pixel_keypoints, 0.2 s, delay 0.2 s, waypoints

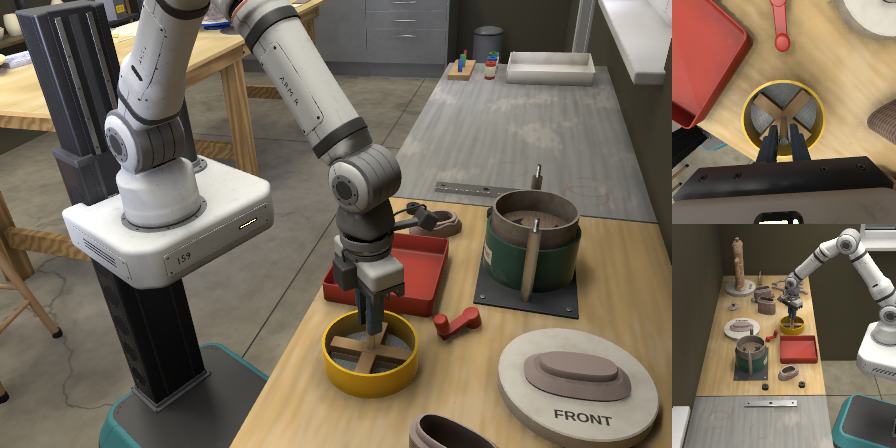R 48 137 767, 6 86 51, 44 43 -79, 16. Base. Camera 594, -6 -86 -51

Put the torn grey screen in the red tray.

R530531496525623501541651491
